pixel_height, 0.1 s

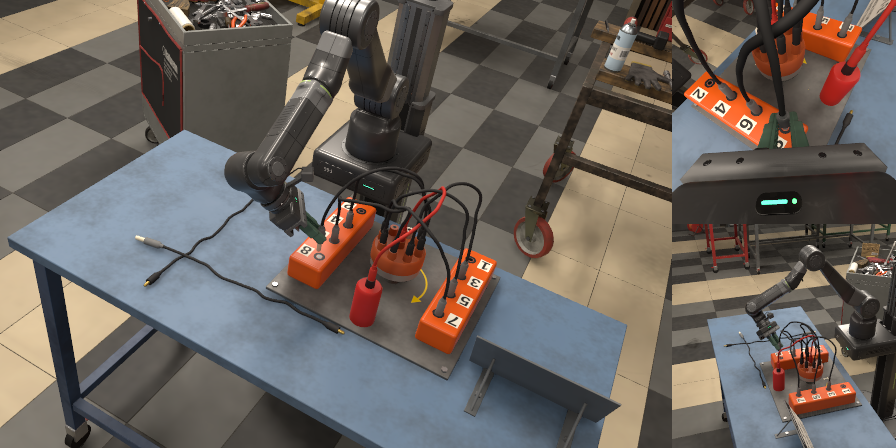R 90 892 1081, 72 69 8, 11 0 -99, 15. Base. Camera 1028, 9 62 78, 99 -14 0

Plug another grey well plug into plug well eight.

R319236128500500500485 B500500500
